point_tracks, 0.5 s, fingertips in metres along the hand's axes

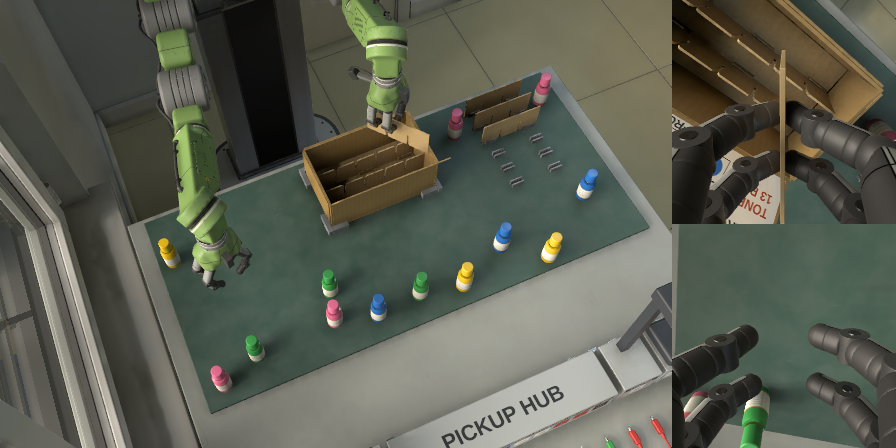R -232 97 1648, 4 47 88, 78 -56 26, 31, tips 19 -23 146, 18 23 147, -18 23 146, -18 -24 147. L 114 -228 1732, 6 47 88, 51 -78 37, 0, tips 18 5 146, 18 -7 146, -18 -6 146, -18 6 146. Base. Camera 1647, -4 -47 -88
0: (214.4, 243.5, 1.542)
1: (214.7, 276.0, 1.642)
2: (234.5, 262.0, 1.655)
3 thumb: (0.019, -0.023, 0.146)
4 index: (0.018, 0.023, 0.147)
5 middle: (-0.018, 0.023, 0.146)
6 ring: (-0.018, -0.024, 0.147)
10: (386.4, 85.9, 1.626)
11: (388.8, 116.3, 1.736)
12: (384.4, 122.9, 1.728)
13 thumb: (0.018, 0.005, 0.146)
14 index: (0.018, -0.007, 0.146)
15 middle: (-0.018, -0.006, 0.146)
16 ring: (-0.018, 0.006, 0.146)
base: (0.000, 0.000, 0.000)

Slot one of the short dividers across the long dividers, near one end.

0: (214.4, 243.7, 1.542)
1: (214.6, 276.1, 1.642)
2: (234.6, 262.1, 1.655)
4 index: (0.018, 0.023, 0.146)
6 ring: (-0.018, -0.024, 0.146)
10: (336.1, 104.0, 1.627)
11: (341.6, 134.0, 1.736)
12: (335.5, 139.7, 1.730)
13 thumb: (0.018, -0.017, 0.132)
14 index: (0.018, 0.024, 0.125)
15 middle: (-0.018, 0.027, 0.124)
16 ring: (-0.018, -0.025, 0.126)
